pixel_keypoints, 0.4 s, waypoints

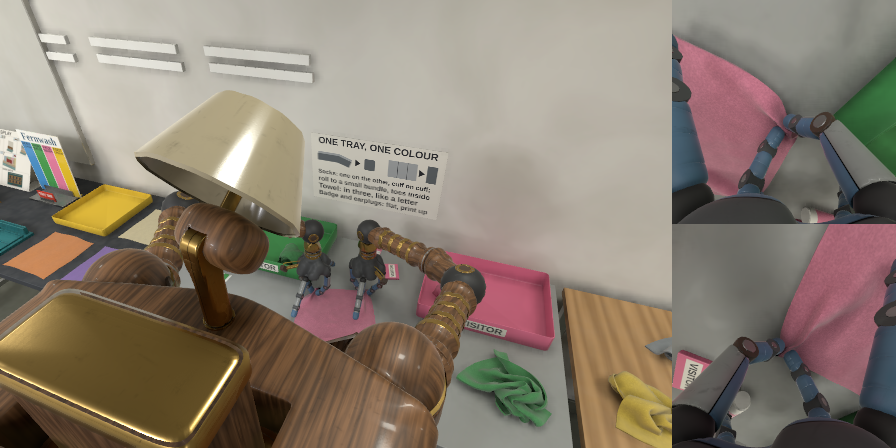R 114 252 1484, 1 80 60, -95 -18 25, 5, tips 0 -12 180, 146 0 157, 1 12 179, -146 0 157. L -80 252 1486, 0 80 59, -89 -27 37, 5, tips 0 12 179, 146 0 158, 0 -13 179, -146 0 157. Base. Camera 1908, -1 -80 -60

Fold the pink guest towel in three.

R530564501530598502527597500t500516492i495500505m499480489r505500504 L477564501476597500480599502t500494499i500500500m500505499r500500500 B500500500
